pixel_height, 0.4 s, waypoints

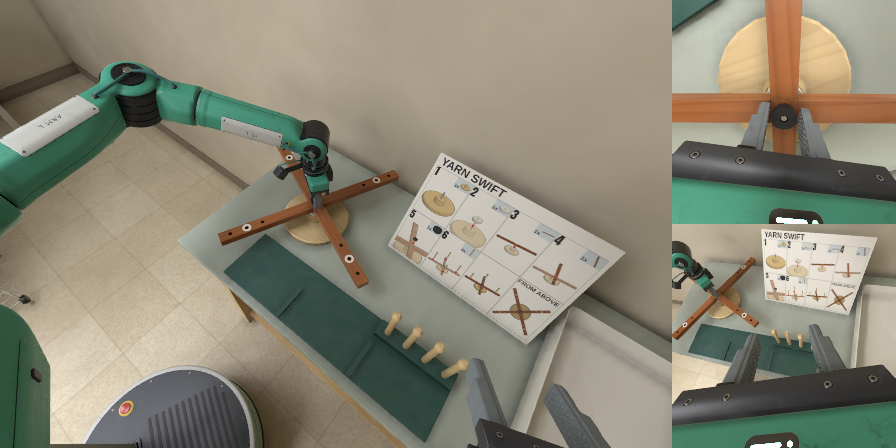R 162 287 36, 24 64 73, 95 0 -30, 56. L -34 683 566, 0 100 -1, -28 1 96, 32. Base. Camera 779, 3 82 58, 100 -4 0

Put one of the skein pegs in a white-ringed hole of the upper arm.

R516389492 L315196107500500500508 B500500500
